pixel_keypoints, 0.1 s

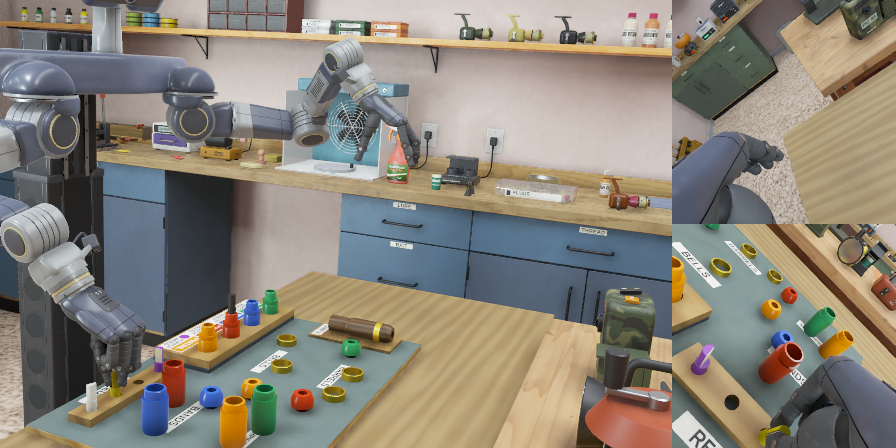R -313 221 1046, -5 97 22, 98 9 -18, 0, tips 15 35 125, 17 51 126, 7 44 71, -10 41 63, -21 40 57. L 105 -140 1557, -6 97 22, -95 -13 30, 96, tips 15 12 123, 21 -106 124, 4 -106 125, -13 -107 122, -28 -104 102. Base. Camera 511, 6 -97 -22

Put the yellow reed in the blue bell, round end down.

R282609500t502515495i501490495m500500498r500500498l501501498 L552317500 B500500500
